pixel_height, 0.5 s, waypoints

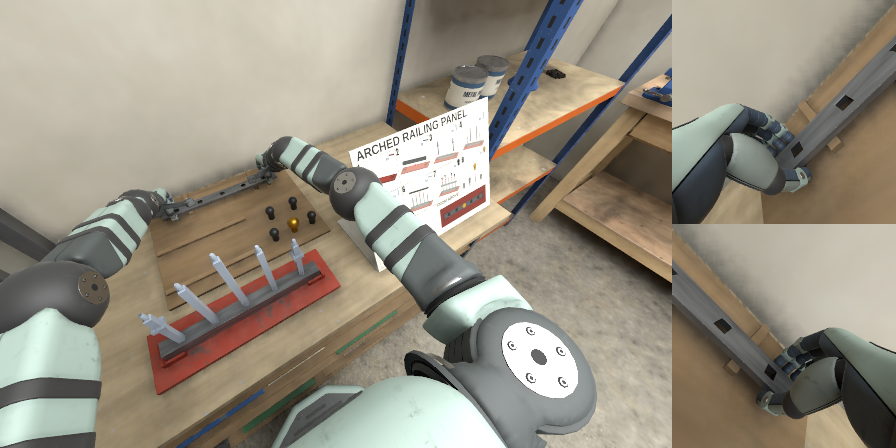R -221 549 623, -15 98 13, -52 -19 83, 32, tips 12 17 105, 17 61 105, 3 61 105, -10 61 102. L -456 549 476, -5 98 19, 52 19 -83, 32, tips 12 -16 105, 18 -61 106, 3 -61 105, -11 -62 102. Base. Head -30 52. Camera 575, 0 79 62, 100 0 0

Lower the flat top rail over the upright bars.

R265176025500500500479t502523494i500487497m501492498r500493499 L172211026500500500479t502477494i499515497m500508498r500507499 B500500500
